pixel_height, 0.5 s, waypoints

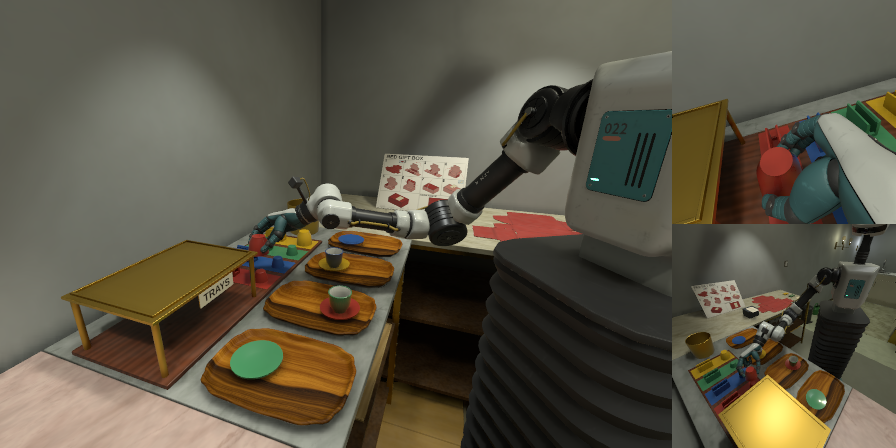R -202 330 780, -56 68 -47, -65 0 76, 45, tips 16 17 124, 24 76 125, 6 77 125, -10 43 56, -22 42 51. Base. Camera 445, 1 32 95, 100 -2 0

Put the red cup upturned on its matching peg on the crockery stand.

R260258074500500499485t502529492i499488498m500484495r500500500l500500500 B500500500
